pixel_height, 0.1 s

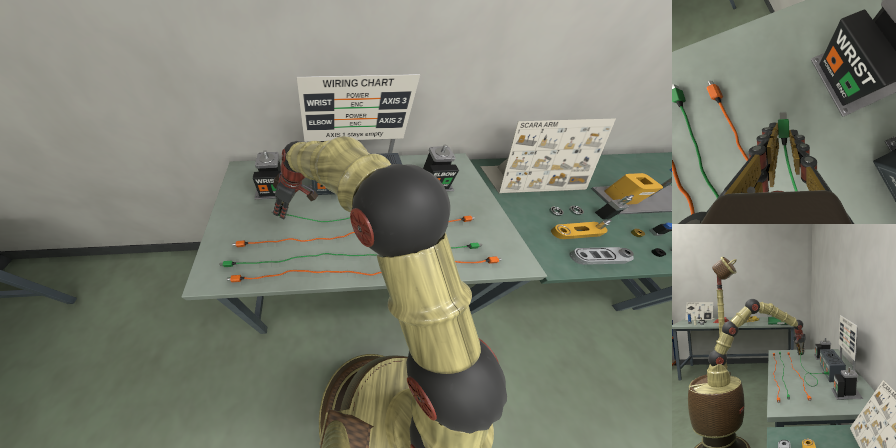R -198 631 538, -35 93 11, 32 0 95, 18. Camera 702, 0 80 60, 100 0 0

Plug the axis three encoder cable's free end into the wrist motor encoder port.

R280206084500519500482
